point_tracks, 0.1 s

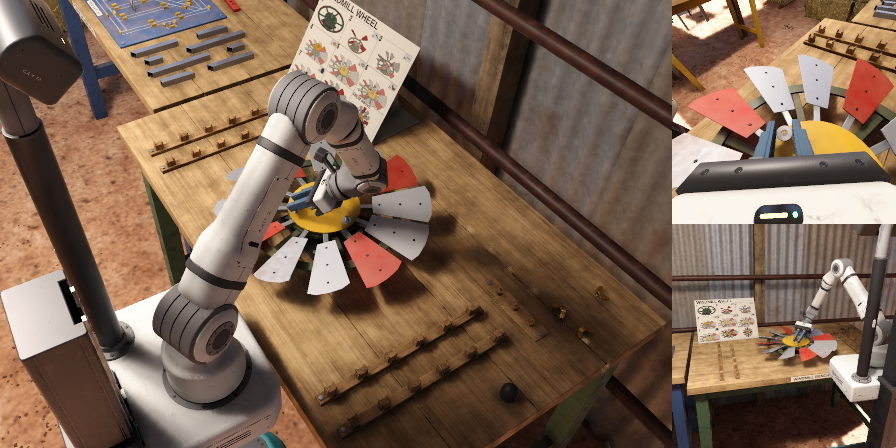R -96 -52 1541, -77 24 59, 29 -69 66, 22. Base. Camera 1202, 2 -68 -73
0: (333.3, 186.8, 1.470)
1: (291.1, 206.9, 1.527)
2: (297.0, 194.8, 1.555)
base: (0.000, 0.000, 0.000)

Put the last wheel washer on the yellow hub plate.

0: (333.1, 187.1, 1.471)
1: (292.5, 204.1, 1.535)
2: (295.4, 198.3, 1.548)
